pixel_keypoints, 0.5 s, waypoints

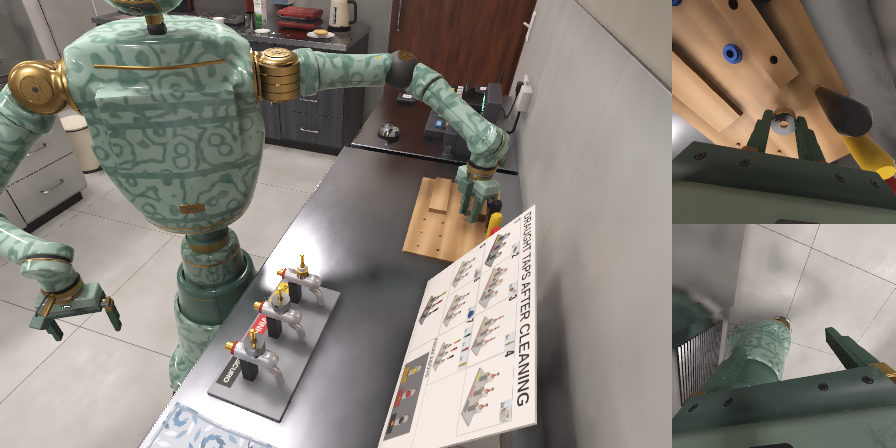R -556 237 877, -3 79 61, -97 13 -20, 110. L 354 -27 1043, -2 79 61, 37 57 -73, 32. Base. Camera 1561, 2 -79 -61

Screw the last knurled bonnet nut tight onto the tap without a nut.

R232601500 L595422372589497382583480382
